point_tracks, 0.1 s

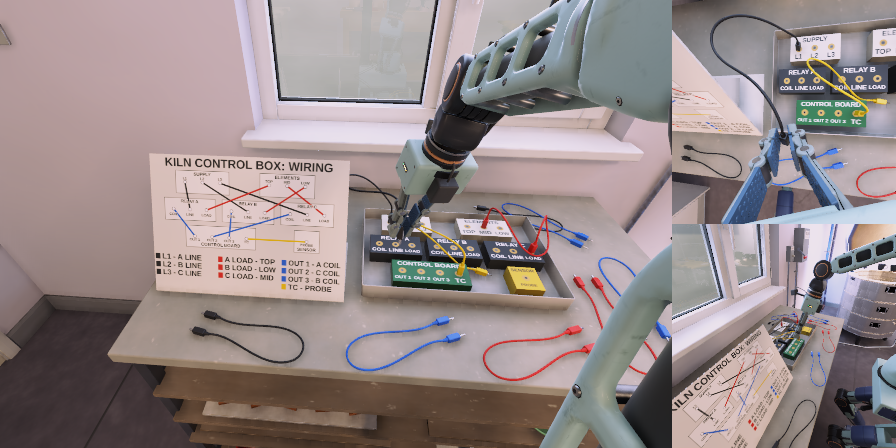R 122 4 614, -17 58 79, 97 -3 23, 15. Base. Camera 588, 0 -77 -63
0: (425.4, 181.1, 0.519)
1: (391.8, 225.6, 0.610)
2: (409.2, 224.9, 0.618)
base: (0.000, 0.000, 0.000)

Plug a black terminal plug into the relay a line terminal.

0: (432.2, 175.4, 0.525)
1: (398.3, 206.6, 0.632)
2: (408.0, 206.9, 0.636)
